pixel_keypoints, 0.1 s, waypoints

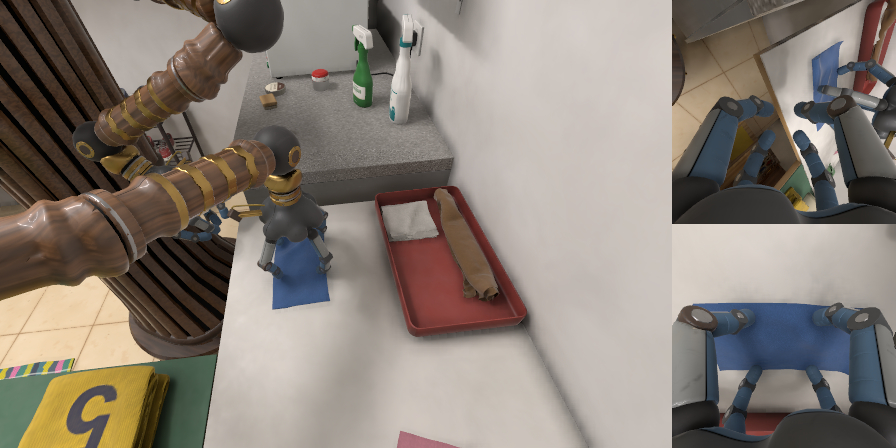R -86 68 724, 5 67 74, 63 -59 50, 113, tips 0 -67 179, 66 0 179, 0 66 178, -66 0 178. L -298 0 758, 69 60 41, 66 -75 -1, 47, tips 0 33 178, 34 0 179, 0 -33 179, -34 0 179. Base. Camera 1419, -5 -68 -74

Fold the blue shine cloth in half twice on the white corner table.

R456492508443572508482518507t500500500i500500500m500500500r500500500 L332455494387485493367520493i500500500m500500500r500500500 B500500500
